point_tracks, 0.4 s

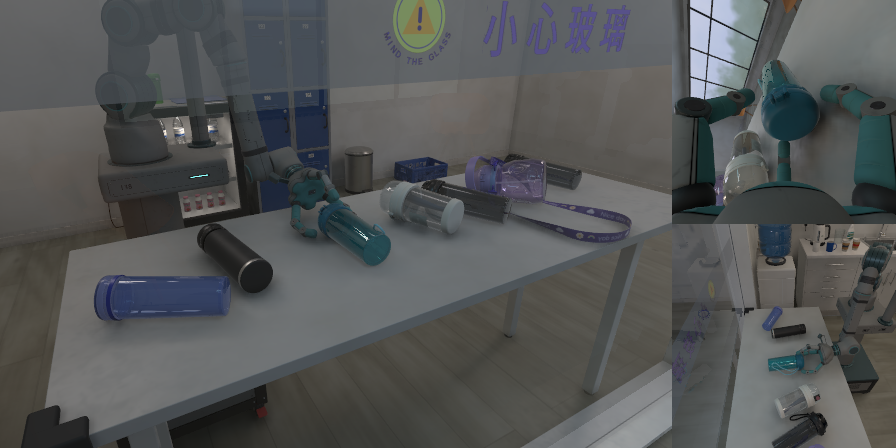R -8 -23 1001, 51 55 -66, -4 79 61, 104, tips 0 -55 179, 56 33 179, -56 33 179. Camera 434, -2 -92 -40
0: (308.4, 189.3, 1.081)
1: (332.6, 192.3, 0.963)
2: (330.7, 233.1, 1.039)
3: (0.000, -0.055, 0.179)
4: (0.056, 0.033, 0.179)
5: (-0.056, 0.033, 0.179)

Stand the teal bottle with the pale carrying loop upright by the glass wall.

0: (309.3, 189.9, 1.076)
1: (333.8, 193.1, 0.959)
2: (331.7, 233.9, 1.035)
4: (0.057, 0.033, 0.179)
